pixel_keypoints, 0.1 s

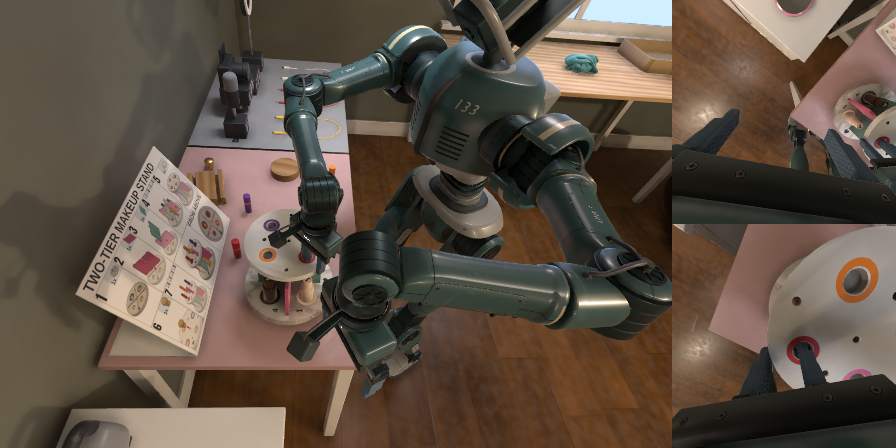R -48 84 792, -9 65 75, -71 -57 41, 33. L 17 184 528, -8 67 74, -45 -69 57, 110. Base. Camera 836, 8 -67 -74

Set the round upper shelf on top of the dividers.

R480508511480564518474556501 L521625500 B500500500
